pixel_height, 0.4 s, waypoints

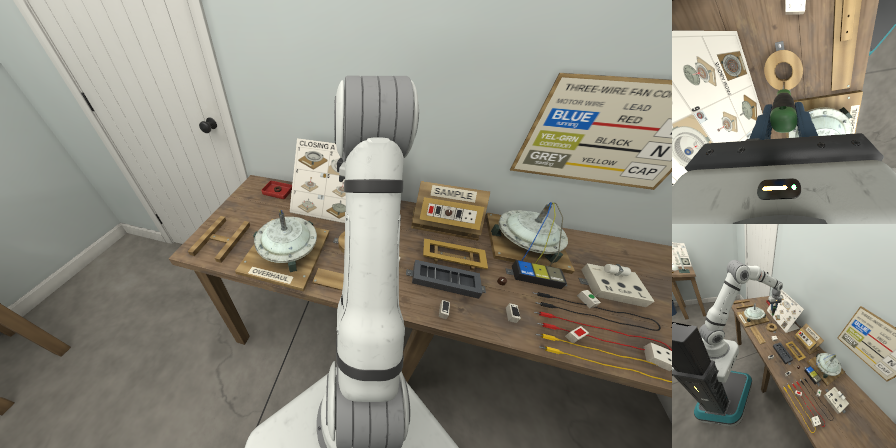R 49 493 677, 0 100 1, -36 1 -93, 31. Base. Head -35 43. Camera 706, 0 68 74, 100 0 0

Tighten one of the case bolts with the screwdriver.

R345188227500423500491 B500500500
